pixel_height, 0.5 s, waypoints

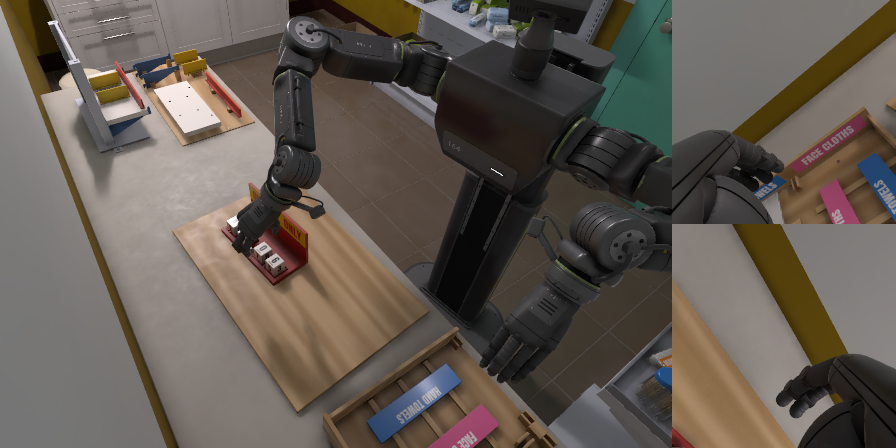R -134 679 564, -8 96 28, -77 12 -63, 62, tips 13 2 104, 20 76 105, 5 77 105, -8 34 55, -18 32 50. L 266 553 280, 0 100 0, 75 0 67, 81, tips 13 10 103, 18 -89 104, 3 -90 105, -11 -90 102, -24 -88 86. Base. Camera 828, 3 74 67, 100 -3 0

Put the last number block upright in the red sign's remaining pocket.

done
